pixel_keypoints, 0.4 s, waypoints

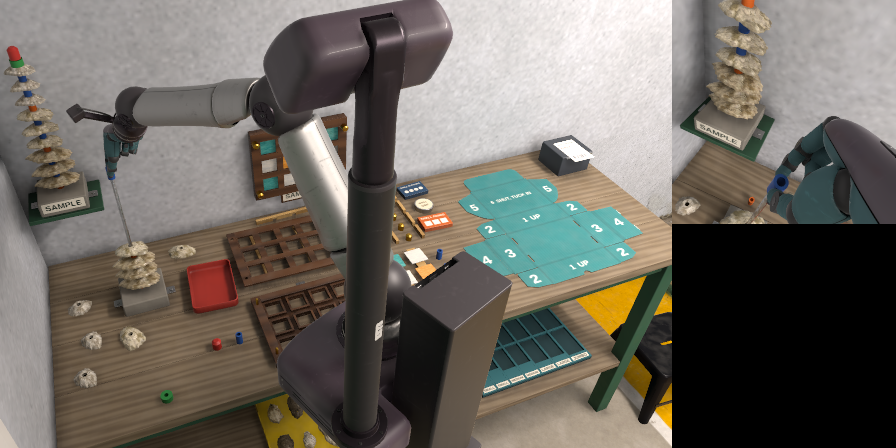R -488 -119 1310, -30 80 52, -37 -59 71, 2, tips 15 36 124, 16 61 125, 7 45 63, -10 43 56, -22 42 51. Base. Camera 1152, 1 -77 -64

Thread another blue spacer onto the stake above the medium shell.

R284356511278432512278426508t502511496i501488496m500499500r499500501l501499501
